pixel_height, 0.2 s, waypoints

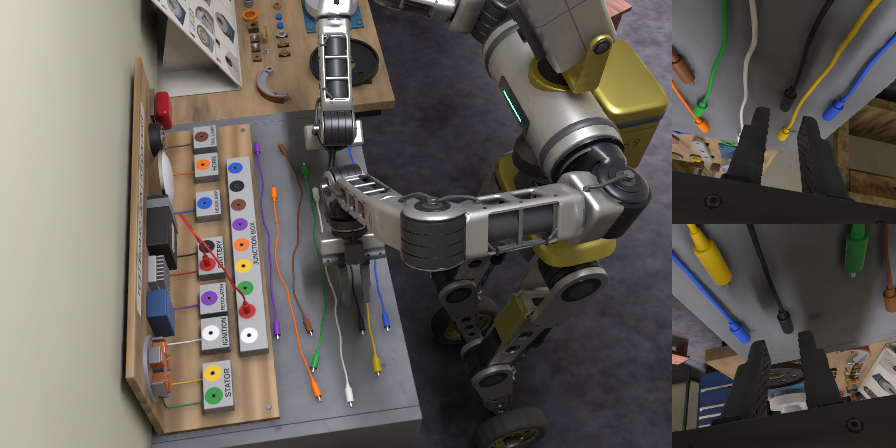R -25 1122 1039, -8 80 59, -99 0 -13, 23. L 24 1122 665, 9 80 -59, 99 1 16, 23. Base. Camera 1174, -1 81 59, 100 1 0

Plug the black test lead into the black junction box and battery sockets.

R329140050504500500500 L356298050496500499500
